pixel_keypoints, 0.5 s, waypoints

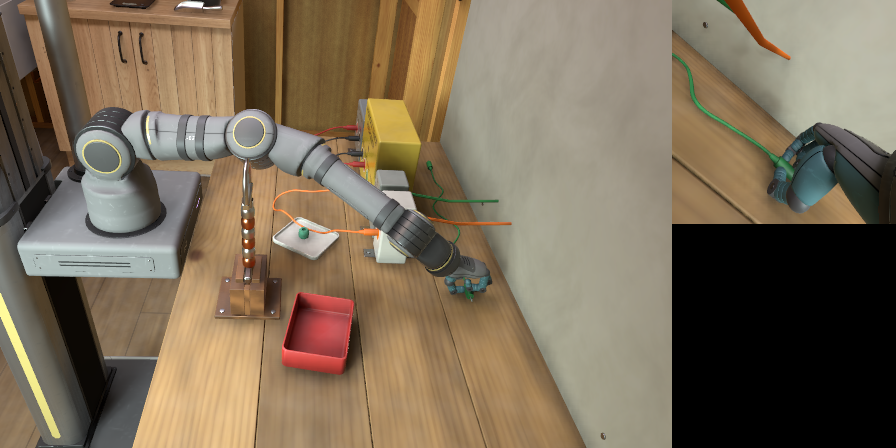R 250 131 960, 12 73 68, 99 -11 -5, 2, tips 15 29 89, 15 51 91, 5 36 58. Base. Camera 644, 8 -81 -58

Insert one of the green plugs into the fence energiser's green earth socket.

R626535501621610488628608489t501503499i501496499m500500496 B500500500
